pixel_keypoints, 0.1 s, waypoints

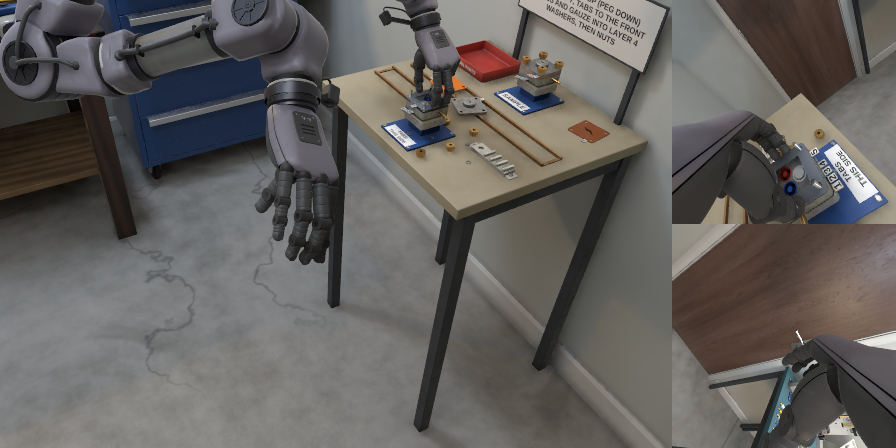R -58 4 757, -38 87 31, 56 49 -67, 96, tips 15 -12 123, 26 105 124, 5 106 125, -16 106 122, -40 102 103. L 201 -282 1389, -3 75 66, -48 -59 65, 52, tips 14 -14 124, 24 -80 125, 5 -83 125, -12 -43 55, -28 -40 50. Base. Camera 797, 3 -75 -66

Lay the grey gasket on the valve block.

R488365499 L598230501583298497598316504t502484497i499507499m500508498r500500500l500501501 B500500500
